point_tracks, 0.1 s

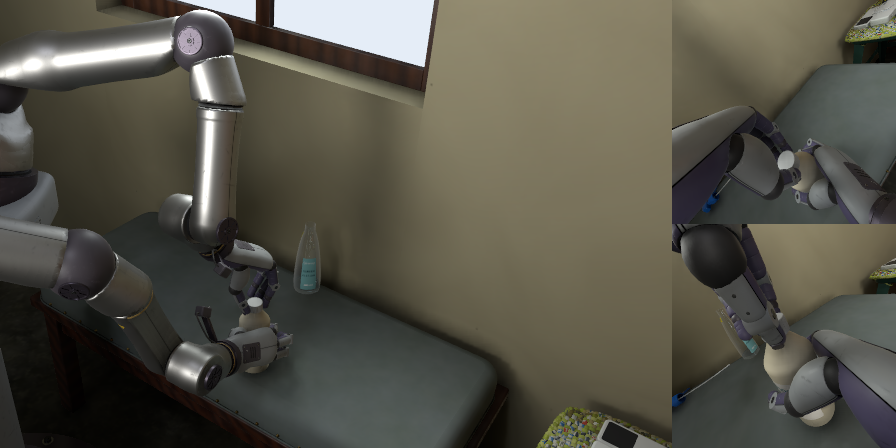R -173 218 1385, -25 -1 97, 97 -4 25, 50, tips 21 36 137, 26 90 141, 6 116 138, -18 116 134. L -157 149 1310, -7 84 54, -80 27 -53, 19, tips 22 -34 136, 24 -72 138, 6 -66 137, -13 -64 134. Camera 989, 7 -84 -53
0: (257.2, 342.2, 1.269)
1: (231.2, 333.1, 1.377)
2: (266.3, 330.4, 1.394)
3: (0.021, 0.036, 0.137)
4: (0.026, 0.090, 0.141)
5: (0.006, 0.116, 0.138)
6: (-0.018, 0.116, 0.134)
10: (252.6, 249.9, 1.245)
11: (243.3, 305.3, 1.299)
12: (261.1, 298.5, 1.320)
13: (0.022, -0.034, 0.136)
14: (0.024, -0.072, 0.138)
15: (0.006, -0.066, 0.137)
16: (-0.013, -0.064, 0.134)

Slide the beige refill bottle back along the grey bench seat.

0: (257.1, 341.6, 1.270)
1: (234.7, 332.7, 1.379)
2: (262.4, 330.3, 1.393)
3: (0.024, 0.066, 0.127)
4: (0.025, 0.076, 0.141)
10: (252.5, 251.3, 1.247)
11: (246.6, 304.9, 1.306)
12: (257.9, 301.3, 1.317)
13: (0.017, -0.071, 0.119)
14: (0.022, -0.046, 0.128)
15: (0.005, -0.057, 0.133)
